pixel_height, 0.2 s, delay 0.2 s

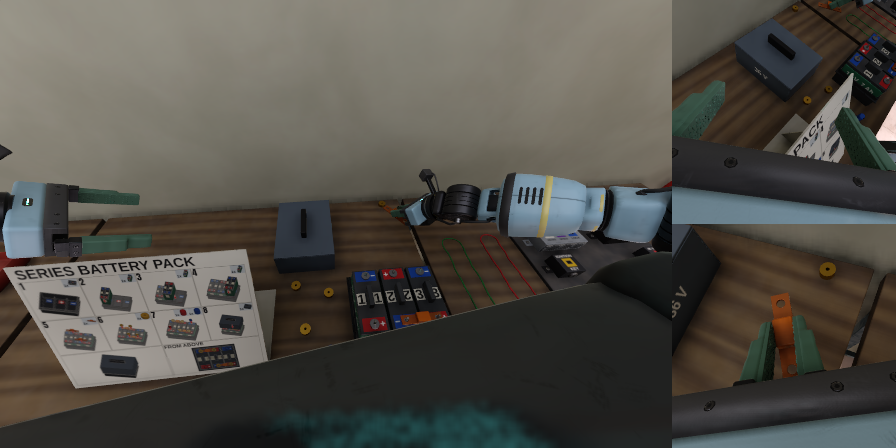R 191 493 482, -43 70 57, 79 -1 61, 19. L -340 280 257, 64 57 51, 62 1 -79, 110. Base. Camera 614, 0 75 66, 100 0 0

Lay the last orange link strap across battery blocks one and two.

R395217150500467500481 L134217335 B500500500
